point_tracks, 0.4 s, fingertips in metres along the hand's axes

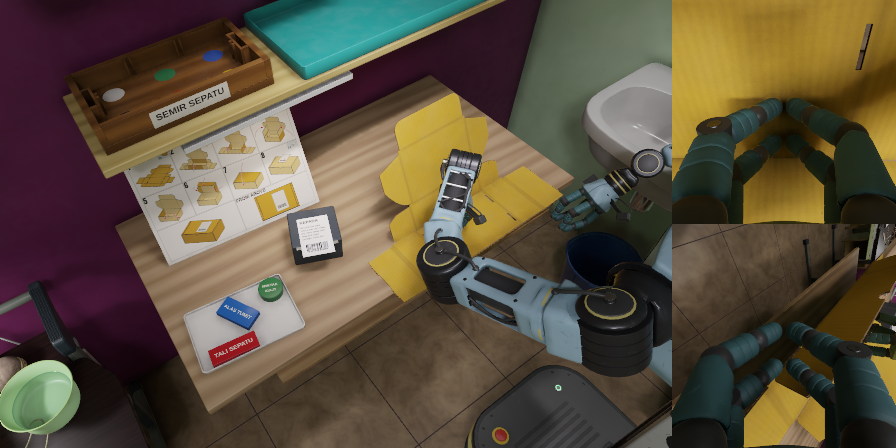R 557 -8 1244, -68 59 43, -68 -31 -66, 3, tips 19 -9 131, 19 10 131, -19 10 131, -19 -9 131. L 284 9 1267, 4 61 79, -82 47 -32, 2, tips 19 9 131, 19 -9 131, -19 -9 131, -19 10 131. Base. Camera 1786, -5 -62 -78
0: (605.6, 189.7, 1.192)
1: (562.7, 221.1, 1.251)
2: (559.2, 218.2, 1.236)
3 thumb: (0.019, -0.009, 0.131)
4 index: (0.019, 0.010, 0.131)
5 middle: (-0.019, 0.010, 0.131)
6 ring: (-0.019, -0.009, 0.131)
10: (455.3, 195.6, 1.172)
11: (444.8, 228.8, 1.263)
12: (451.4, 224.6, 1.270)
13 thumb: (0.019, 0.009, 0.131)
14 index: (0.019, -0.009, 0.131)
15 middle: (-0.019, -0.009, 0.131)
16 ring: (-0.019, 0.010, 0.131)
base: (0.000, 0.000, 0.000)

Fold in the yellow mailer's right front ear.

0: (586.6, 176.6, 1.222)
1: (547.5, 210.2, 1.277)
2: (544.1, 207.7, 1.261)
5 middle: (-0.019, 0.009, 0.131)
6 ring: (-0.019, -0.010, 0.131)
10: (455.1, 199.9, 1.181)
11: (442.6, 233.2, 1.271)
12: (452.5, 226.8, 1.282)
13 thumb: (0.019, 0.014, 0.134)
14 index: (0.019, -0.016, 0.134)
15 middle: (-0.019, -0.010, 0.132)
16 ring: (-0.019, 0.010, 0.132)
